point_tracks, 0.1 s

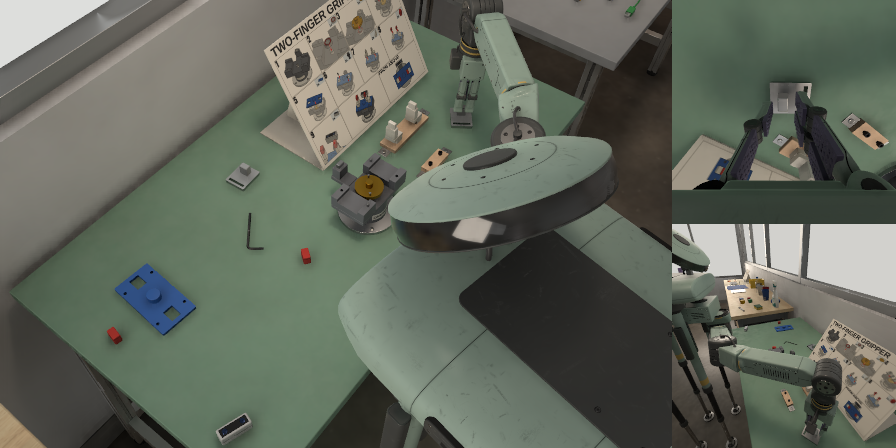R 298 -291 1611, -1 60 80, -4 80 -60, 28. Base. Camera 1173, 0 -60 -80
0: (471.2, 57.6, 1.515)
1: (462.0, 91.4, 1.625)
2: (463.5, 105.6, 1.596)
base: (0.000, 0.000, 0.000)

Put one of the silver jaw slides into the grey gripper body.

0: (469.8, 61.6, 1.527)
1: (461.1, 94.5, 1.638)
2: (462.3, 108.7, 1.609)
